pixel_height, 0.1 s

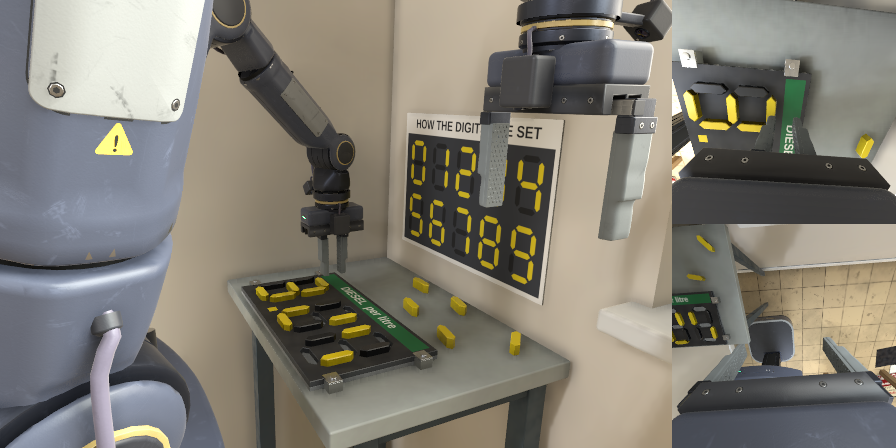R 170 82 382, 0 100 0, 44 0 -90, 110. L -4 314 885, 2 100 1, 91 -2 42, 24. Base. Camera 360, 0 25 97, 100 0 0

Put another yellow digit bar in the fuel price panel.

R545205277 L358262053502500495500 B500500500
